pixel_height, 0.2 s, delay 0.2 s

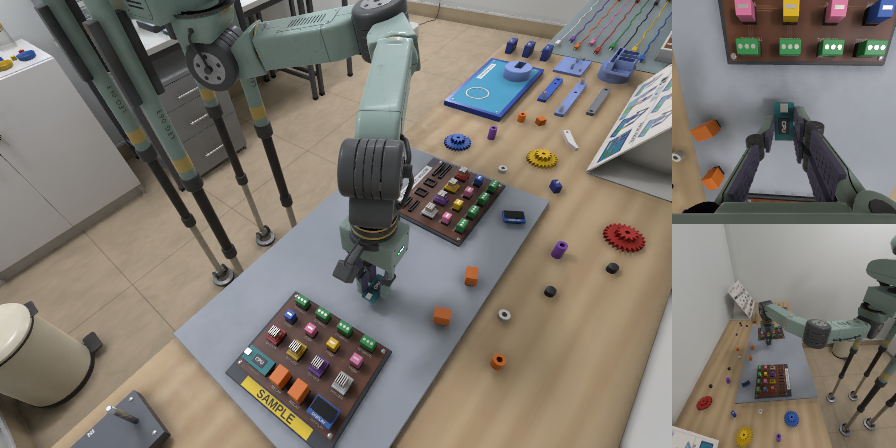R 13 517 317, 0 100 0, -81 0 58, 23. Base. Camera 570, -8 75 66, 99 10 0

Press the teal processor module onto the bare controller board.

R383258083500469500490
